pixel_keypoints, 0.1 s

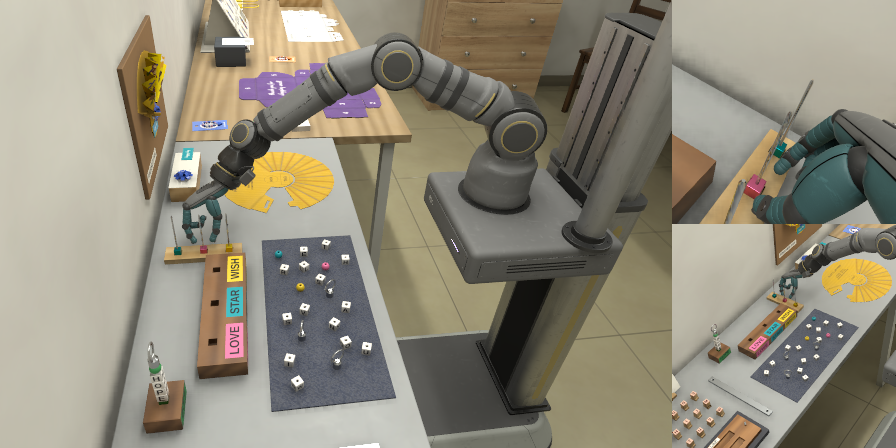R -265 27 989, 3 97 24, -98 7 -16, 13, tips 13 21 104, 13 57 105, 5 37 62. Camera 665, 5 -80 -60

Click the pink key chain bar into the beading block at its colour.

R361440498375529498360530499t499503500i500495500m499499500
